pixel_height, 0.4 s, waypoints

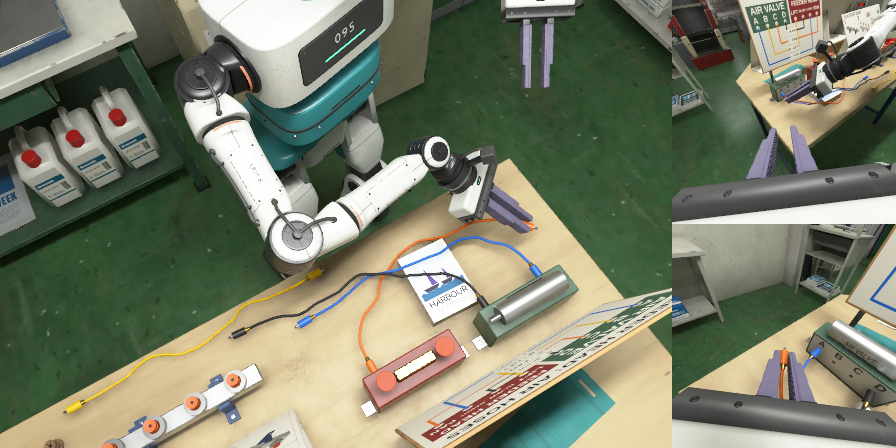R 298 1052 479, 75 61 -27, -34 0 -94, 13. L 330 937 729, -1 55 -84, -100 0 1, 24. Base. Camera 1136, -6 91 42, 100 7 0

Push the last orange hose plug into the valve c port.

R508236098499535500487 L535081199 B500500500
